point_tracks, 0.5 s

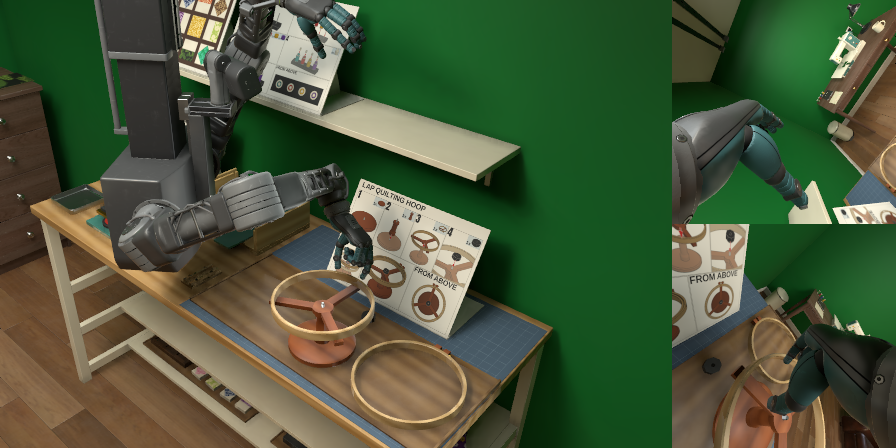R 36 111 1575, -19 94 28, 82 30 -48, 37, tips 15 11 124, 15 83 125, 7 43 74, -10 40 66. L 1 -354 1308, 54 72 43, -53 -10 84, 96, tips 15 12 123, 21 -106 124, 4 -106 125, -13 -107 122. Base. Camera 1098, 3 -86 -51
0: (359.5, 222.0, 1.541)
1: (340.1, 264.3, 1.588)
2: (359.7, 272.2, 1.561)
3: (0.015, 0.011, 0.124)
4: (0.015, 0.083, 0.125)
5: (0.007, 0.043, 0.074)
6: (-0.010, 0.040, 0.066)
10: (302.4, -2.8, 1.256)
11: (321.0, 52.4, 1.356)
12: (351.5, 44.9, 1.259)
13: (0.015, 0.012, 0.123)
14: (0.021, -0.106, 0.124)
15: (0.004, -0.106, 0.125)
16: (-0.013, -0.107, 0.122)
base: (0.000, 0.000, 0.000)

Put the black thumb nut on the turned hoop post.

0: (379.3, 227.3, 1.618)
1: (361.1, 269.3, 1.657)
2: (381.9, 275.2, 1.636)
10: (302.3, -2.8, 1.256)
11: (320.9, 52.4, 1.356)
12: (351.4, 44.9, 1.259)
